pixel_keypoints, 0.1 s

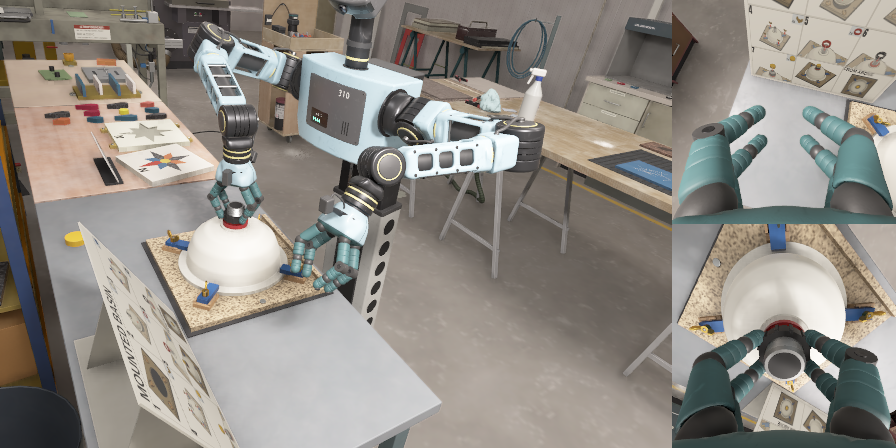R -233 -27 1095, -13 86 50, 95 25 -18, 38, tips 19 -27 130, 19 28 130, -19 27 131, -19 -26 131. L -38 88 803, -52 85 -2, -72 -43 55, 38, tips 18 27 131, 19 -27 131, -19 -27 131, -19 27 130. Base. Camera 712, 13 -86 -50

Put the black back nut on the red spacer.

R399411501394476507404487494t499528489i503456475m503456475r503542476 L513486500466565499488587502t500500500i500500500m500500500r500500500 B500500500
